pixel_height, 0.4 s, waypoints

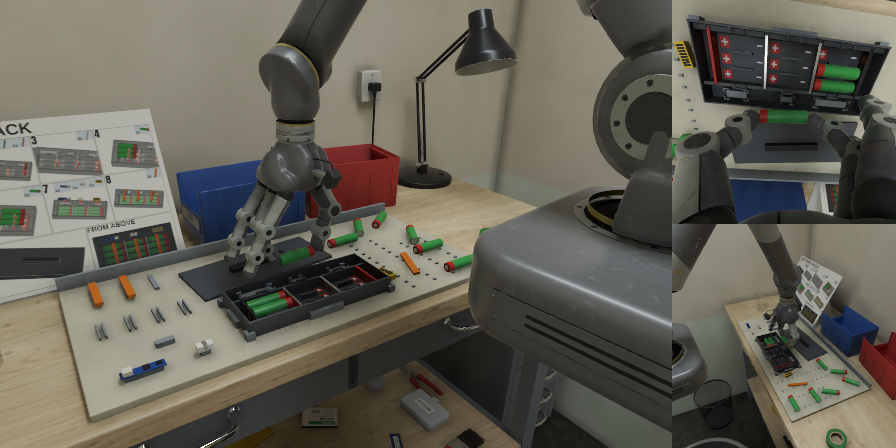R -64 350 740, -2 100 -1, -81 -3 -59, 60, tips 0 -43 176, 30 99 175, 0 40 178, -30 99 174. Base. Camera 436, 0 39 92, 100 -1 0

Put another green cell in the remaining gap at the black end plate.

R277282073500507501485t500506500i500495502m500491499r500496502 B500500500
